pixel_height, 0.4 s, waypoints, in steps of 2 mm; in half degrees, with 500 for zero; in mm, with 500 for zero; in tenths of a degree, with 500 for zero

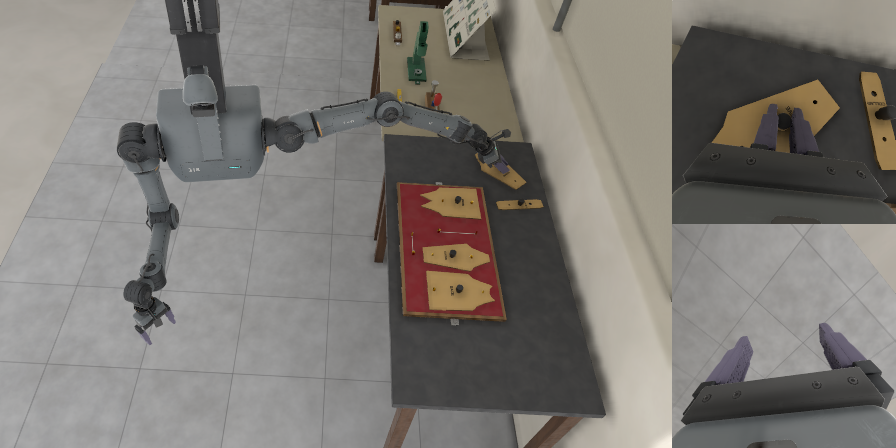R -521 1757 945, 16 98 -10, -63 3 -77, 94. L 714 1485 1524, 70 71 -2, -3 0 -100, 21. Base. Camera 2315, 4 77 63, 100 -5 0

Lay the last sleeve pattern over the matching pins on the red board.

R159329279 L504160439500493500479 B500500500
